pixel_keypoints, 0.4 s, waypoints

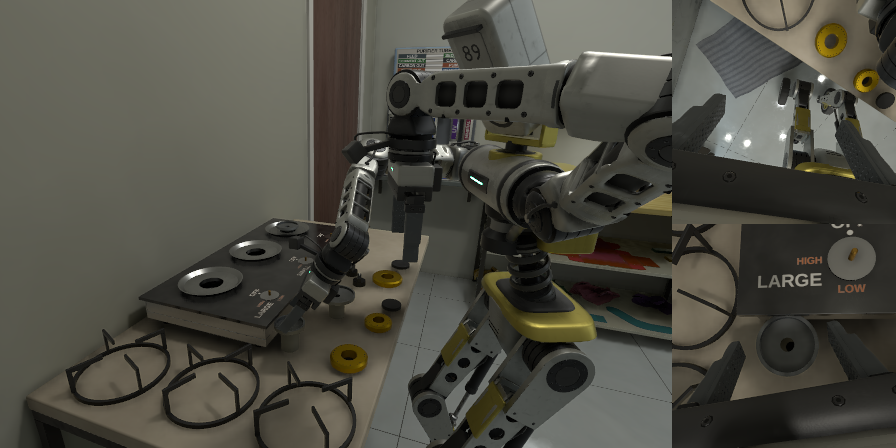R -95 189 784, -58 74 33, 13 -32 94, 82. L 104 22 571, -2 95 32, 2 -32 95, 110. Base. Camera 517, 2 -95 -32

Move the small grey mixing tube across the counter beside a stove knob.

R487585507 L572403500 B500500500
